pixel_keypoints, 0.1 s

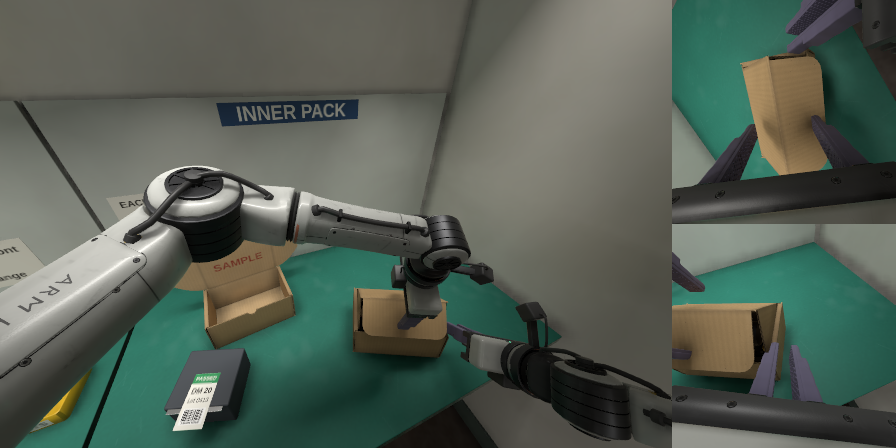R 279 246 522, -8 15 98, 98 21 5, 18. L 151 182 516, 2 61 79, -7 79 -60, 86. Base. Camera 589, 0 -85 -53

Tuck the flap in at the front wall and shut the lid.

R658688502610654501625659501 L576594502565642539562595488 B500500500
